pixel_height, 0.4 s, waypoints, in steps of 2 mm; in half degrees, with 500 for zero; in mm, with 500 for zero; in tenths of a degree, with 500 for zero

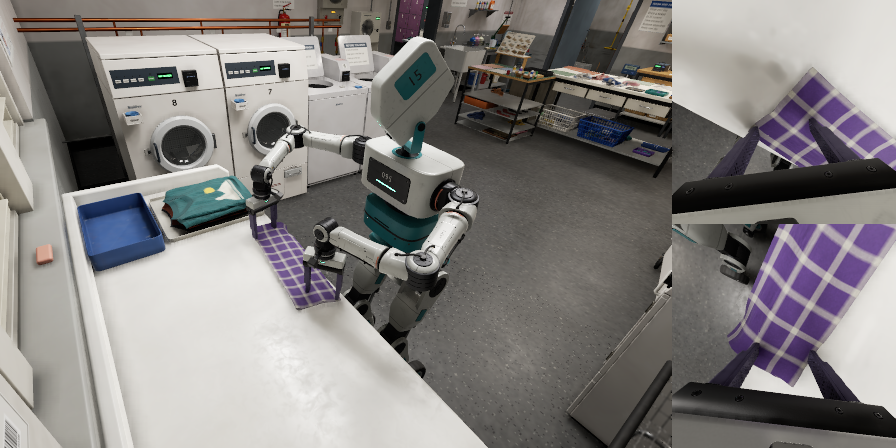R -244 866 1181, 0 100 1, -64 0 -77, 90. L 6 866 845, 0 100 0, -97 -1 26, 92. Base. Camera 1731, 3 57 82, 100 -6 0

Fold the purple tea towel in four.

R261231431500491500500 L327290431500491499501
